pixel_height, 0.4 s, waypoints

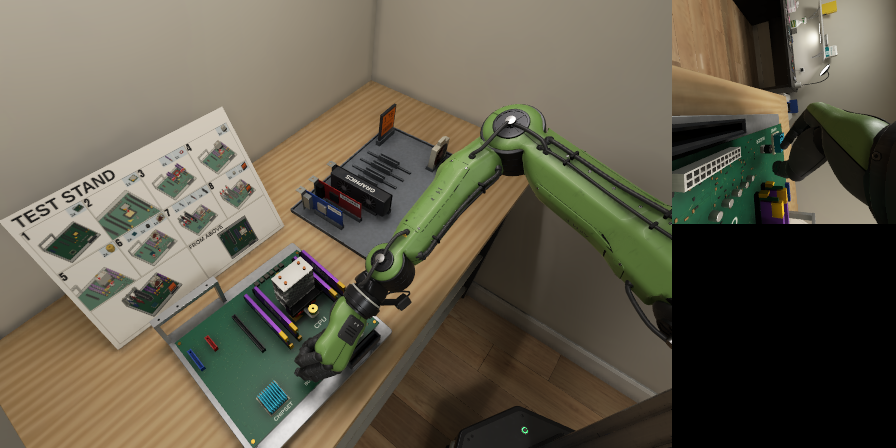R -59 669 237, -72 70 0, -15 -15 -98, 11, tips 15 28 124, 15 66 126, 6 43 74, -10 40 66. Base. Camera 730, 0 78 63, 100 0 0

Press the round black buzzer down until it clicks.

R303357061491507468501t500501500i500500500m500500500r500500500 B500500500
